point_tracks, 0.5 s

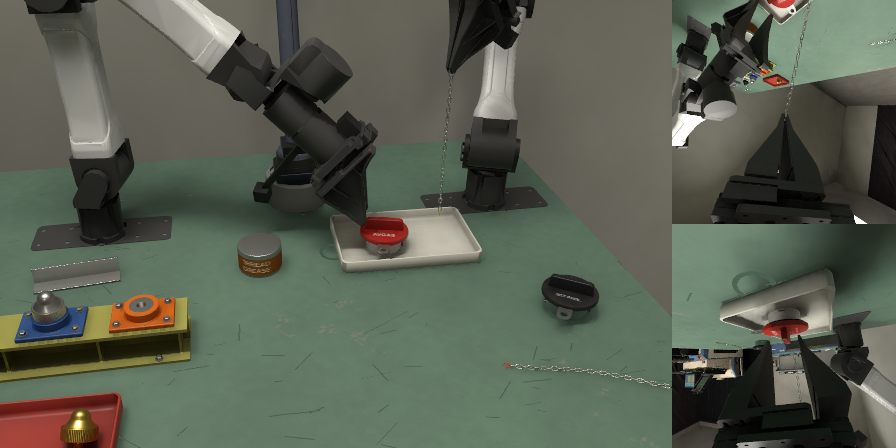R 33 -18 958, 73 63 27, 9 -48 88, 36. L 148 -201 847, -59 79 -15, 70 41 -59, 2. Camera 541, 1 -85 -52
0: (295.1, 155.0, 0.926)
1: (356.8, 219.8, 0.934)
2: (359.2, 201.8, 0.983)
10: (506.3, -8.0, 0.865)
11: (460.1, 65.0, 0.841)
12: (446.3, 60.3, 0.853)

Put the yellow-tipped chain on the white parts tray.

0: (241.8, 125.6, 0.876)
1: (309.6, 192.2, 0.878)
2: (317.8, 172.9, 0.924)
10: (507.9, -1.4, 0.881)
11: (459.5, 69.2, 0.858)
12: (447.3, 64.7, 0.870)
